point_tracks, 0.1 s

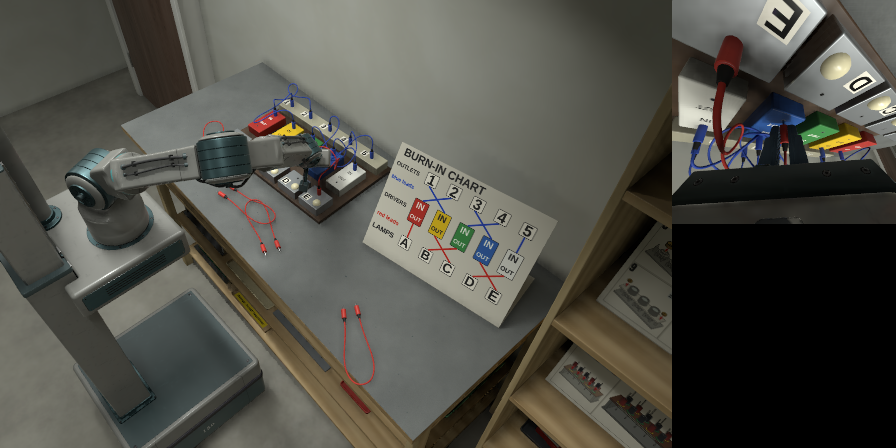R -64 -182 1606, 7 2 100, -100 -6 7, 10. Base. Camera 1164, -1 -66 -75
0: (308.6, 155.6, 1.487)
1: (318.5, 161.8, 1.605)
2: (308.4, 161.3, 1.607)
base: (0.000, 0.000, 0.000)

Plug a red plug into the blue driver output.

0: (308.8, 157.0, 1.491)
1: (316.9, 163.2, 1.610)
2: (310.2, 162.9, 1.611)
base: (0.000, 0.000, -0.001)
